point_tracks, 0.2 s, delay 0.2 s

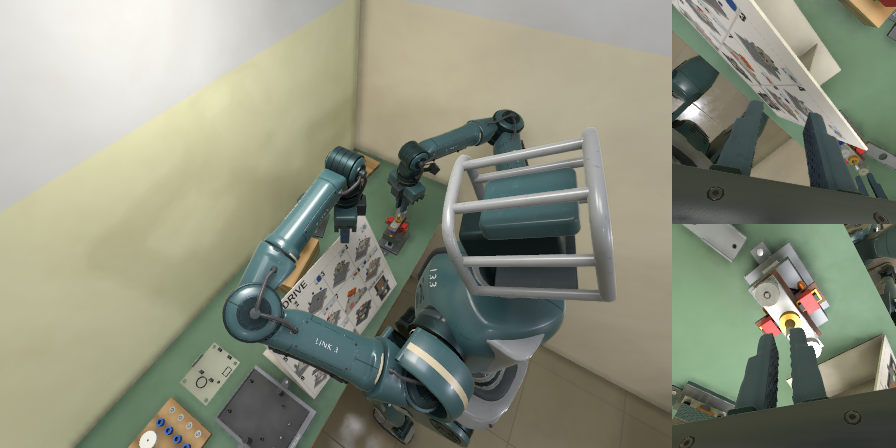R 206 -56 1014, 1 60 80, 56 66 -50, 11. L 21 17 764, 2 60 80, 0 -80 60, 33. Base. Camera 958, -1 -60 -80
0: (406.6, 178.4, 0.918)
1: (397.0, 202.2, 1.022)
2: (403.6, 208.5, 1.006)
10: (343.9, 196.8, 0.668)
11: (343.4, 221.4, 0.780)
12: (343.9, 239.6, 0.748)
base: (0.000, 0.000, 0.000)

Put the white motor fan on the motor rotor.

0: (410.6, 151.7, 0.937)
1: (402.3, 177.3, 1.042)
2: (405.6, 184.1, 1.024)
10: (295.9, 218.7, 0.636)
11: (296.8, 234.0, 0.760)
12: (311.4, 266.6, 0.707)
